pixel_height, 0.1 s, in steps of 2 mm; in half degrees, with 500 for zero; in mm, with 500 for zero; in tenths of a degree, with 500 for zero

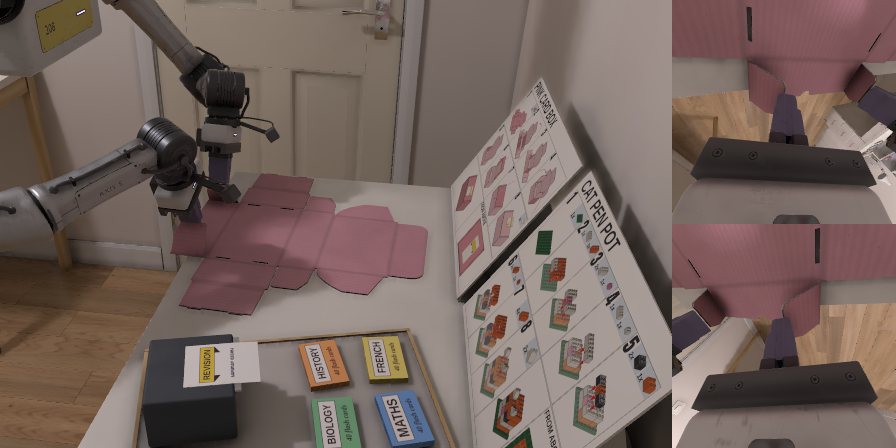R -247 601 1044, 7 93 36, -17 37 -91, 0. L -218 601 1199, -7 93 -36, -17 -37 -91, 0. Base. Camera 1473, 1 51 86, 100 -3 0

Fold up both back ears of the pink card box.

R194205449483500503501 L227162449517500497501
